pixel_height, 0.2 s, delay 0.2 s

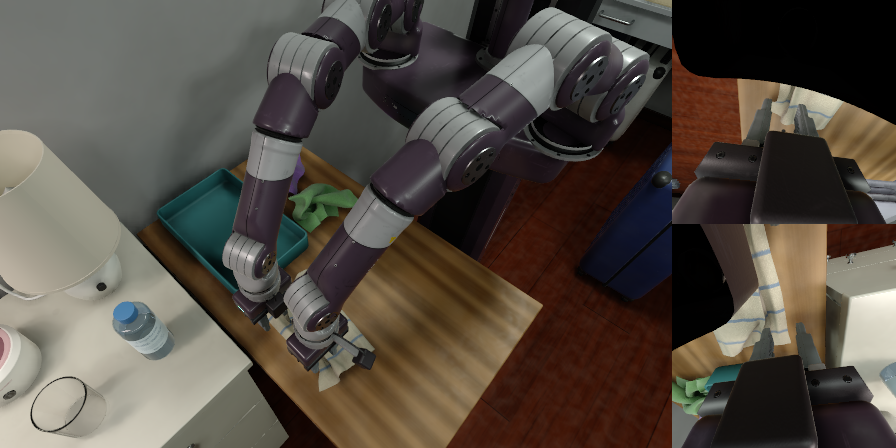R -138 730 327, 0 100 1, -69 1 -72, 34. L -42 730 247, 0 100 1, 70 0 71, 35. Base. Camera 790, -2 80 60, 100 2 0

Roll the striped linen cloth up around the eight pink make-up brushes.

R284288055501510500505 L345358052501511499505 B500500500
